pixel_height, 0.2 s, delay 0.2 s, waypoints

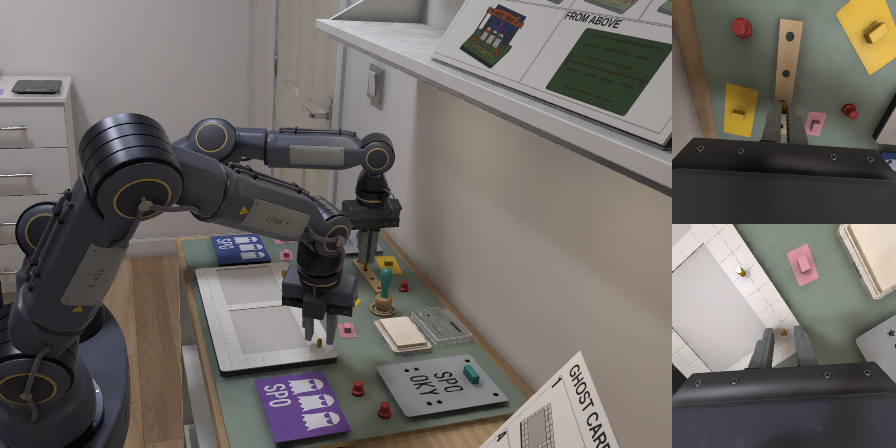R 13 577 911, 5 97 25, 98 1 -21, 24. L 102 578 1215, 0 100 0, -95 0 -32, 6. Base. Camera 626, 3 39 92, 100 -7 0

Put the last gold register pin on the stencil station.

R312342069488476499548 L337258068500451500497 B500501500
